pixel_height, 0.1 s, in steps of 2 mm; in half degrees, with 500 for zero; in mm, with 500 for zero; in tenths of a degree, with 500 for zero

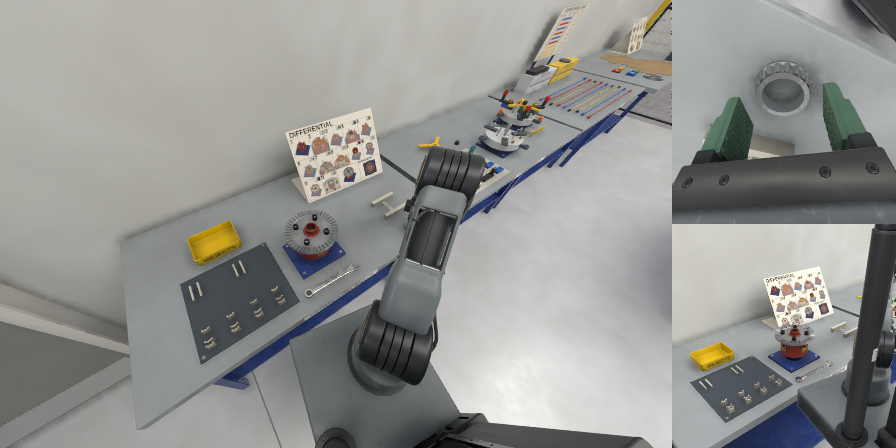R 302 672 563, 0 100 1, -38 1 -92, 67. Base. Camera 1564, 0 77 63, 100 0 0

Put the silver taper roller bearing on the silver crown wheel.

R411223439500500500503 B500500500
